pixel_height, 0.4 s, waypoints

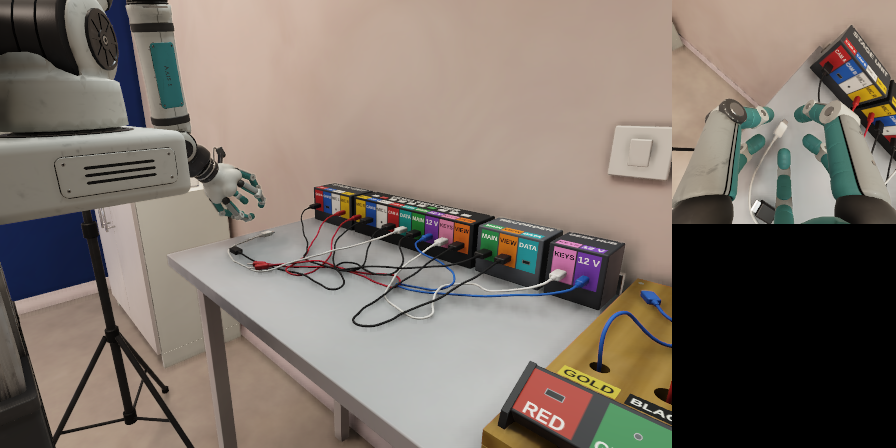R -233 261 1032, 46 68 57, 61 22 -76, 49, tips 0 -33 146, 31 -10 146, 19 26 146, -19 26 146, -31 -10 146. Base. Camera 350, -1 29 96, 100 3 0

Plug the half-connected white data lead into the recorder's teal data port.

R263211067501514501499t500500500i500500500m500500500r501500500l500500500 B500500500
